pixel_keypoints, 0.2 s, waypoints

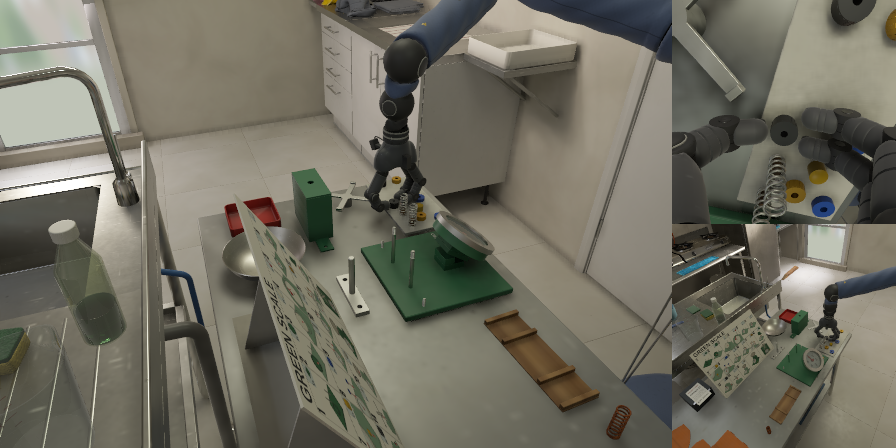R 144 -47 1216, 4 83 56, 83 -34 44, 29, tips 0 -26 159, 15 25 160, -15 25 160. Base. Camera 650, -3 -83 -55

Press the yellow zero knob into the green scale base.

R558406499550474501563466498t500499500i500501500m500500500 B500500500
